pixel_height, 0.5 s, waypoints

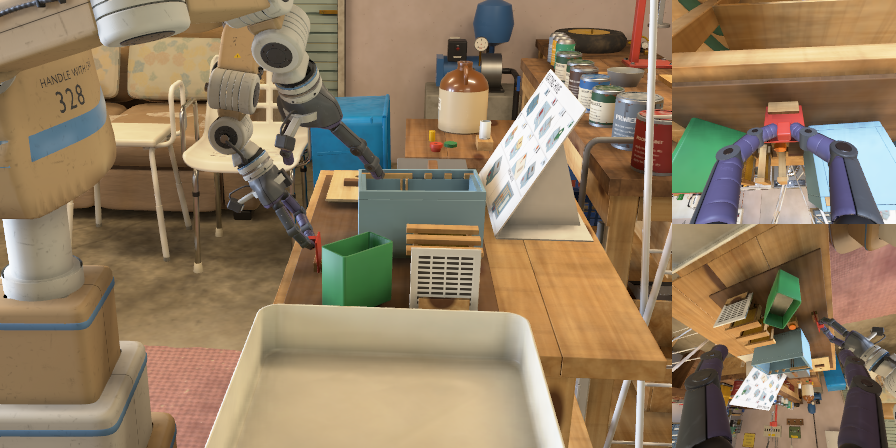R -9 344 1158, 26 84 48, -88 0 47, 126, tips 0 -74 146, 0 74 147. L -49 544 1361, 56 83 -4, 8 0 100, 10, tips 0 13 145, 0 -13 146. Base. Camera 608, 0 35 94, 100 0 0

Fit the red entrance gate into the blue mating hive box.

R330163265500500500500t500500500i500500500 L308201134499500501490t500481491i500529484
